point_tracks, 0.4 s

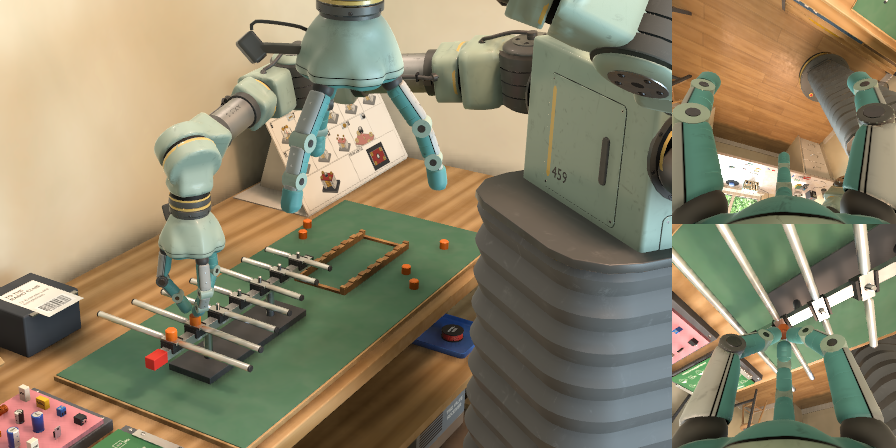R -210 119 1663, -1 91 40, 100 2 -3, 7, tips 0 -12 146, 10 6 146, -9 6 146. L 11 -49 1041, -1 92 40, -38 -37 85, 142, tips 0 82 147, 71 -41 147, -71 -41 147. Base. Camera 906, 1 -92 -40
0: (190.4, 229.4, 1.615)
1: (184.7, 303.0, 1.663)
2: (202.9, 303.4, 1.663)
3: (0.000, -0.012, 0.146)
4: (0.010, 0.006, 0.146)
5: (-0.009, 0.006, 0.146)
10: (348.7, 44.1, 0.993)
11: (315.4, 143.3, 1.110)
12: (383.8, 201.8, 0.972)
13: (0.000, 0.082, 0.147)
14: (0.071, -0.041, 0.147)
15: (-0.071, -0.041, 0.147)
base: (0.000, 0.000, 0.000)

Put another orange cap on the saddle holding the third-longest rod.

0: (230.1, 197.1, 1.642)
1: (217.5, 270.3, 1.691)
2: (246.7, 271.0, 1.690)
3: (0.000, -0.019, 0.147)
4: (0.017, 0.010, 0.147)
5: (-0.018, 0.011, 0.146)
10: (351.6, 42.0, 0.993)
11: (318.0, 141.4, 1.110)
12: (386.6, 199.6, 0.973)
